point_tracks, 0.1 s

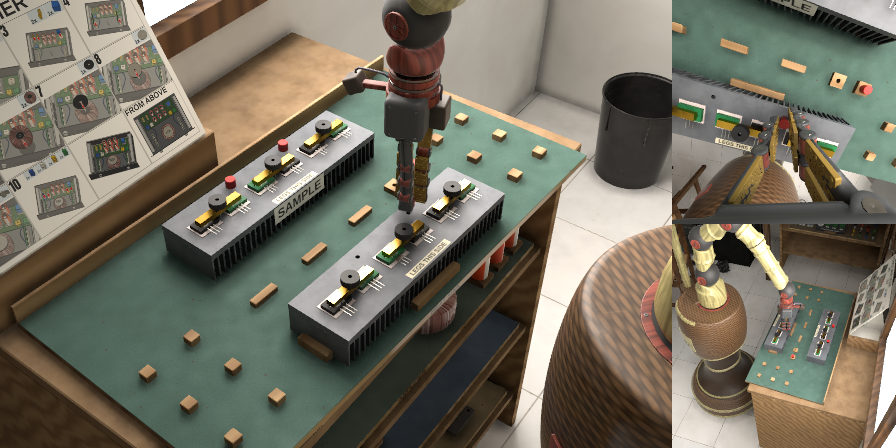R 102 -42 1230, 2 75 67, 34 -63 69, 13. Base. Camera 890, -2 -74 -67
0: (411.0, 121.9, 1.151)
1: (404.5, 199.9, 1.219)
2: (411.3, 185.5, 1.242)
base: (0.000, 0.000, 0.000)

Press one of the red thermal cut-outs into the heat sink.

0: (410.5, 121.8, 1.151)
1: (405.8, 197.0, 1.223)
2: (409.9, 188.3, 1.237)
